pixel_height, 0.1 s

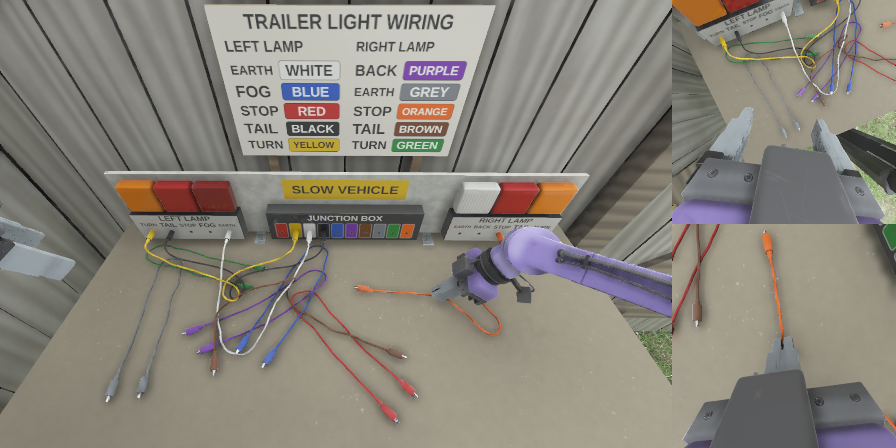R 230 576 339, -49 86 11, 21 0 98, 2. L -402 318 249, 20 93 32, 84 0 -55, 80. Base. Head 0 46. Camera 621, 0 72 69, 100 0 0

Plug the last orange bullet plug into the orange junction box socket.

R437298021500500500499 L041252303 B500500500
